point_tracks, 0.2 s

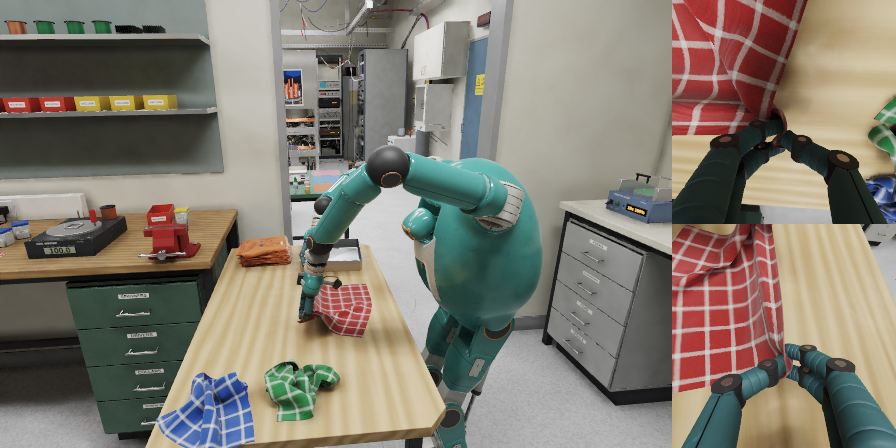R -93 157 1363, -20 95 -23, -98 -22 -3, 0, tips 0 -1 141, 12 6 145, -12 3 144. L -88 266 1101, -20 92 34, 6 35 -93, 0, tips 0 3 141, 12 -8 145, -12 -4 145. Base. Camera 668, -2 -95 -32
0: (316.0, 234.8, 1.391)
1: (311.6, 267.7, 1.364)
2: (306.1, 266.5, 1.363)
3: (0.000, -0.001, 0.141)
4: (0.012, 0.006, 0.145)
5: (-0.012, 0.003, 0.144)
10: (311.6, 278.9, 1.061)
11: (304.3, 317.2, 1.092)
12: (304.3, 313.2, 1.110)
13: (0.000, 0.003, 0.141)
14: (0.012, -0.008, 0.145)
15: (-0.012, -0.004, 0.145)
base: (0.000, 0.000, 0.000)

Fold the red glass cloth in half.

0: (310.7, 237.3, 1.395)
1: (307.9, 270.2, 1.364)
2: (302.4, 269.3, 1.363)
3: (0.000, 0.019, 0.128)
4: (0.012, -0.015, 0.134)
5: (-0.012, -0.015, 0.134)
10: (307.5, 283.1, 1.060)
11: (302.3, 321.8, 1.091)
12: (302.9, 317.8, 1.110)
13: (0.000, -0.017, 0.128)
14: (0.012, 0.014, 0.134)
15: (-0.012, 0.014, 0.134)
